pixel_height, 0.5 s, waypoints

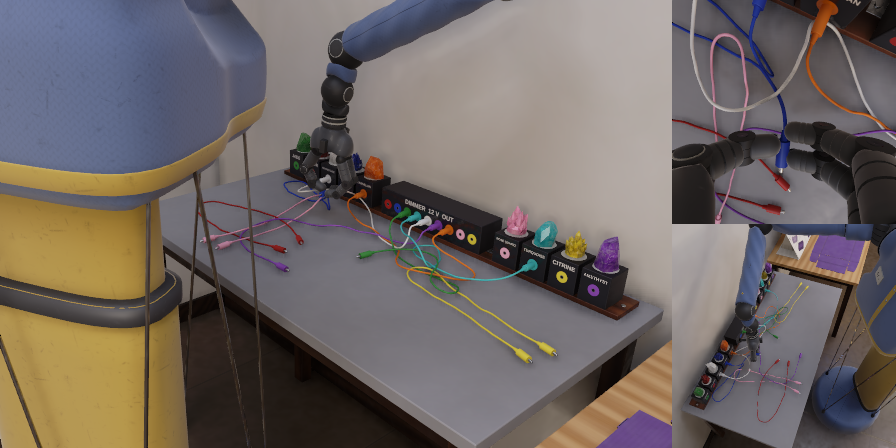R -8 637 1616, -8 100 5, 88 9 -47, 4, tips 0 -15 158, 15 10 160, -15 14 160. Base. Camera 723, 1 41 91, 100 -2 0

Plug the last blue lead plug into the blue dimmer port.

R336188101506589506496t500510495i500490495m500491496 B500501500
